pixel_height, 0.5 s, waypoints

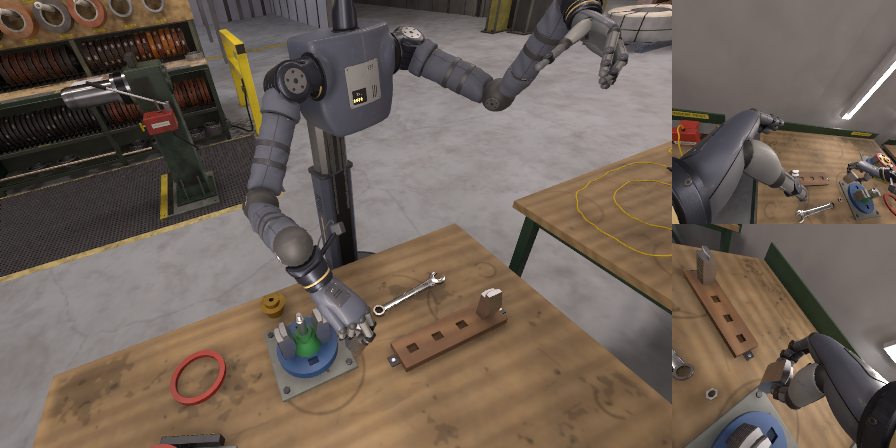R -22 584 380, 3 100 3, 77 0 -64, 31, tips 15 24 124, 24 70 126, 6 70 125, -11 42 56, -22 42 51. L 432 207 671, -66 59 -46, -56 2 83, 96, tips 15 12 123, 21 -106 124, 4 -106 125, -13 -107 122, -28 -104 102. Camera 722, -6 63 78, 99 10 0

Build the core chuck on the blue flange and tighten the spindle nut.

R335328145500430500485t502523493i499488497m500489496r500500500l501499501 L570068516
